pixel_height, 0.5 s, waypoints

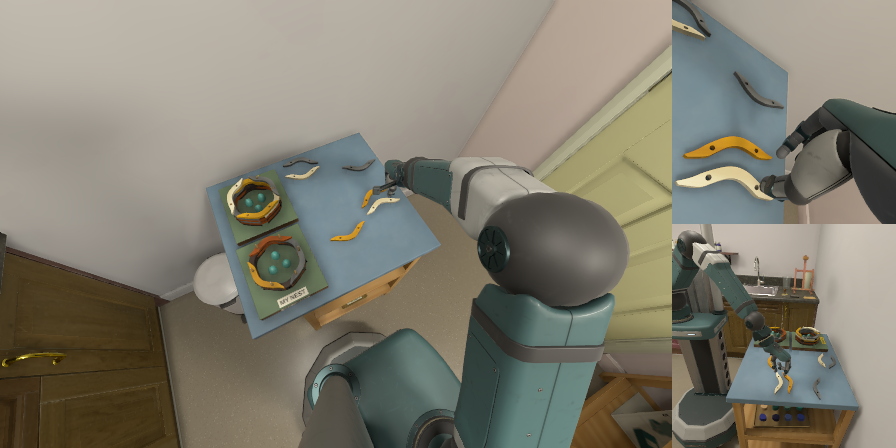R 166 653 461, 4 100 0, -6 0 100, 15, tips 15 26 125, 15 68 126, 6 44 74. Base. Head 62 63. Camera 740, 0 89 45, 100 0 0

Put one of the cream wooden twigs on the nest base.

R384198015500499499499t500500500i499501500m500500500 B500500500
